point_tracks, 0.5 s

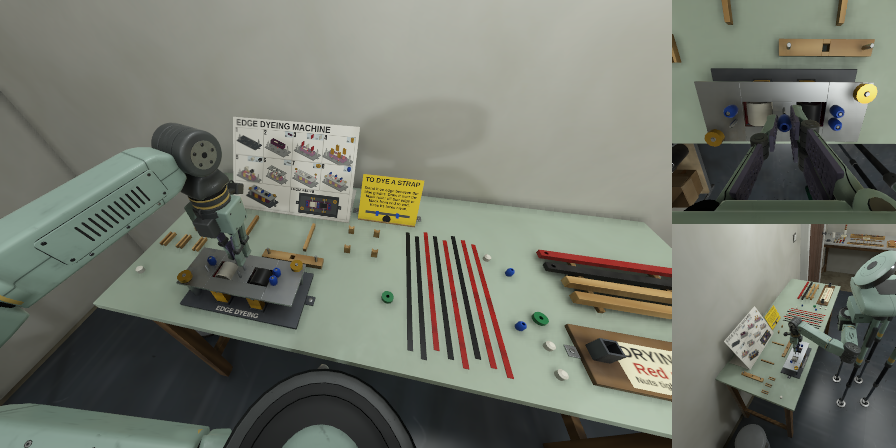R -221 65 525, 0 72 70, 98 14 -15, 15. Base. Camera 550, 0 -72 -70
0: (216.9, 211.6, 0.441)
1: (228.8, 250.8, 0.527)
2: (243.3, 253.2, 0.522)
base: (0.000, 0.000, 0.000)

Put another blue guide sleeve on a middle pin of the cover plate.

0: (219.1, 215.3, 0.447)
1: (233.4, 253.9, 0.532)
2: (241.5, 255.3, 0.530)
